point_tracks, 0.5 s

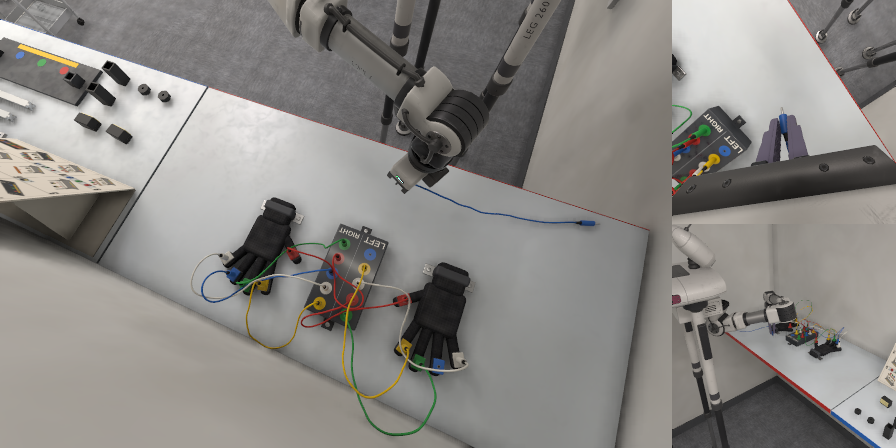R 142 -93 614, -5 16 99, 75 -65 15, 11. Base. Camera 1534, -7 -29 -95
0: (425.6, 154.2, 0.495)
1: (399.7, 181.9, 0.611)
2: (410.5, 172.4, 0.616)
base: (0.000, 0.000, 0.000)

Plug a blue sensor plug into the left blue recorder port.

0: (393.7, 163.0, 0.481)
1: (386.6, 201.3, 0.589)
2: (395.5, 196.4, 0.591)
